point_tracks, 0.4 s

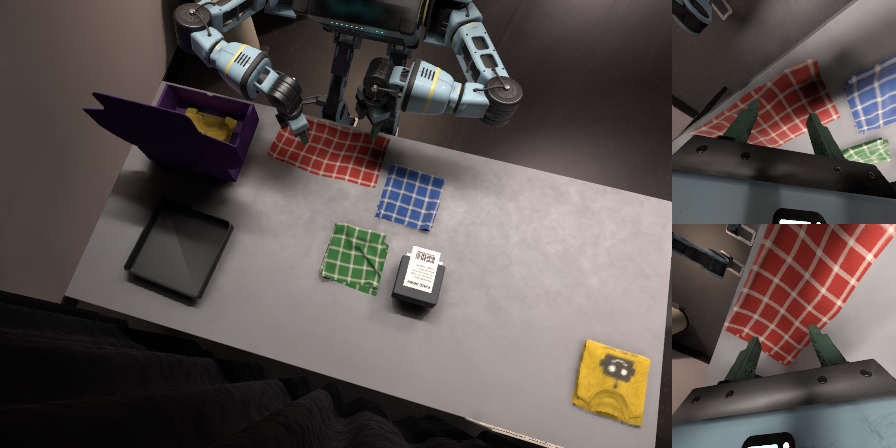R -108 -276 1395, 11 26 96, 45 85 -28, 67. L 93 -290 1395, -8 41 91, 44 83 -34, 67. Base. Camera 2142, -4 -30 -95
0: (290.2, 109.6, 1.280)
1: (292.2, 118.0, 1.407)
2: (304.8, 141.3, 1.383)
10: (372.8, 98.0, 1.286)
11: (373.3, 135.9, 1.380)
12: (359.8, 113.5, 1.410)
base: (0.000, 0.000, 0.000)

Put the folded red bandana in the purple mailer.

0: (299.2, 120.1, 1.277)
1: (296.4, 127.6, 1.404)
2: (317.6, 148.7, 1.381)
10: (361.9, 95.7, 1.296)
11: (367.8, 133.5, 1.390)
12: (346.4, 113.3, 1.418)
